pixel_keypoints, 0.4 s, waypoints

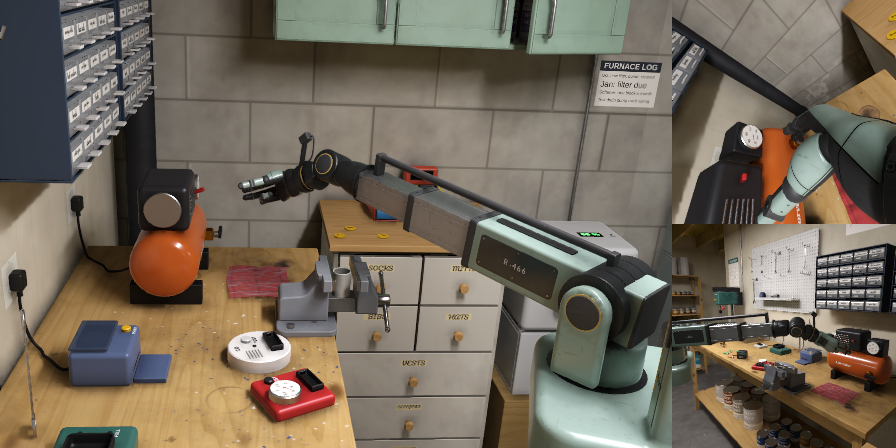R -210 -80 1692, -97 23 -6, -4 10 99, 96, tips 15 -13 123, 24 106 124, 6 107 126, -10 41 66. Camera 738, 5 -94 -33

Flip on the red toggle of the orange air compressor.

R465428500t500501500i500500500m500500500r500500499
